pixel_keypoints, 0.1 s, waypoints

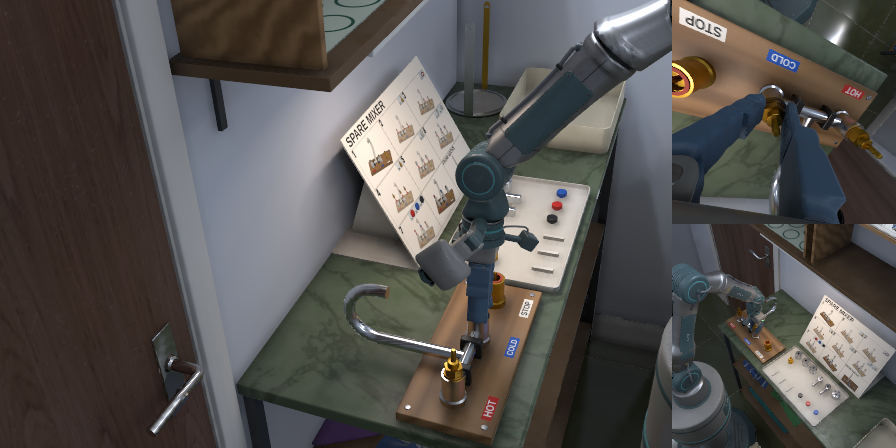R 231 145 1278, 3 91 42, -32 40 -86, 24. Base. Camera 924, -8 -83 -55

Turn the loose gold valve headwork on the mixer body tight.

R645534498640626492633633512 B500500500
